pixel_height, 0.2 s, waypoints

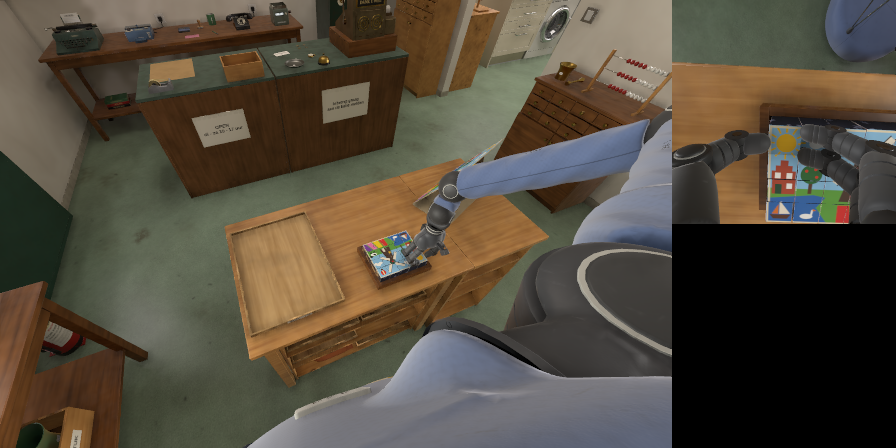R 322 901 575, -1 100 1, -93 -1 -37, 32, tips 0 -27 159, 15 27 160, -15 27 160. Base. Head -28 50. Camera 959, 0 77 64, 100 0 0

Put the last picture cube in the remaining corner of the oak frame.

R420257057500500500499t500499500i500501500m500501500 B500500500 E500500
